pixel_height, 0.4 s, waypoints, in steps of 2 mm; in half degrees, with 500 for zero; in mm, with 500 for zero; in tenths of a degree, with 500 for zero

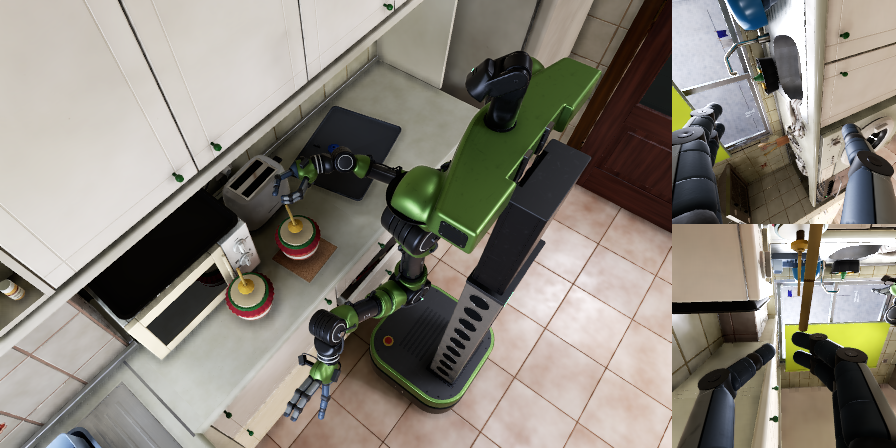R -223 1166 849, -61 2 -79, 79 7 -61, 18, tips 0 -18 145, 12 17 147, -12 17 146. L -132 1281 237, -40 33 -85, 43 89 15, 126, tips 0 75 145, 12 -74 147, -12 -74 147. Base. Camera 2382, -4 84 53, 100 5 0

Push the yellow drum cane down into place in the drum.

R282195604500500500500t500500500i500500499m500499500 L307412551 B500500500
